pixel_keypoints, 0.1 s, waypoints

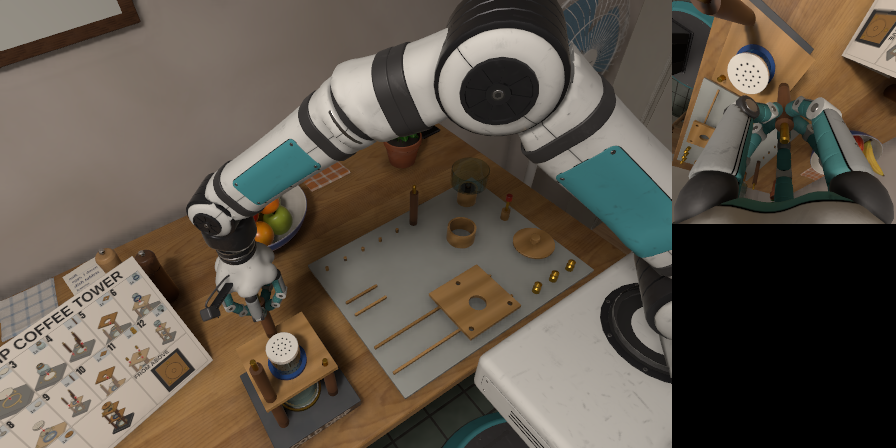R -136 142 820, 10 67 73, -23 -70 68, 16, tips 0 -16 146, 16 -5 147, 10 13 146, -9 12 146, -14 -5 147. Base. Camera 949, -10 -67 -73

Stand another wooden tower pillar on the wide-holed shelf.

R409562511426628516424614504t500514492i477507485m487482487r513483487l521507486 B500500500
